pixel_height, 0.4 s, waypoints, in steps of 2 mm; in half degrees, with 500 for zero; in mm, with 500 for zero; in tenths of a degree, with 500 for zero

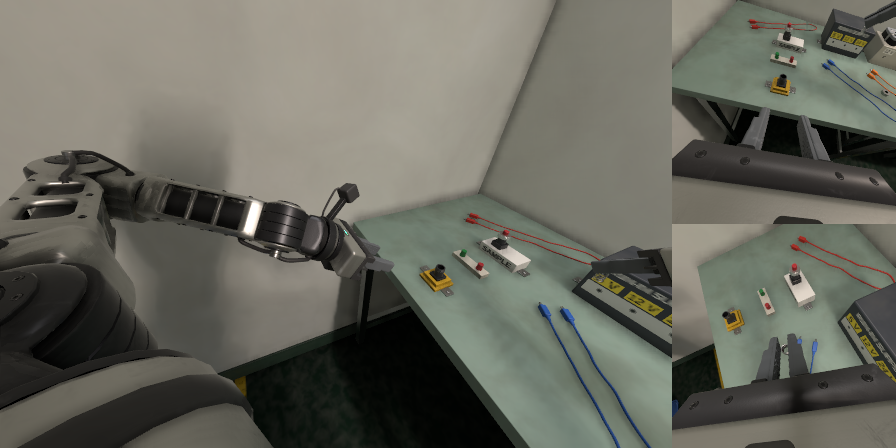R 458 276 267, -9 74 66, 99 0 14, 12. L 84 303 318, 76 57 31, 38 0 -93, 40. Base. Camera 1263, 0 58 82, 100 0 0

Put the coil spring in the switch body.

R493255466501492500496 L378256480 B500500500
